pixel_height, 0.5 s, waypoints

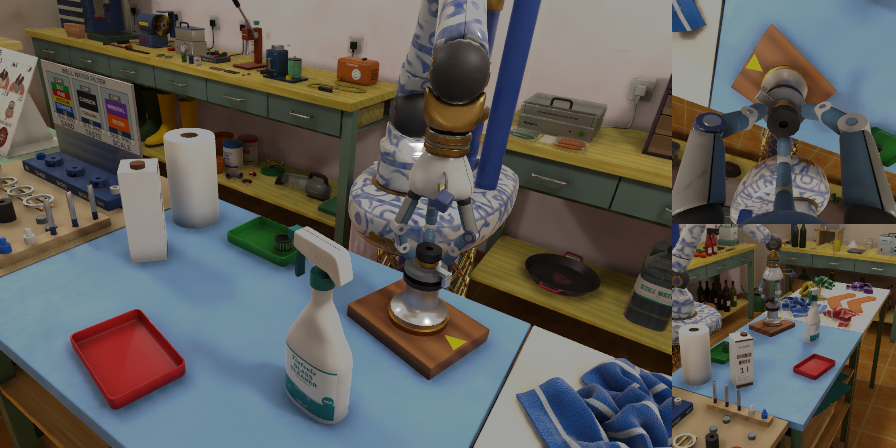R 160 351 607, 1 100 -1, -77 1 64, 46, tips 0 -31 146, 27 15 147, -26 15 146. Base. Camera 502, 3 47 88, 100 -6 0

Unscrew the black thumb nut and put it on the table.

R428247150501608499501t500501500i500500500m500500500 B500500500
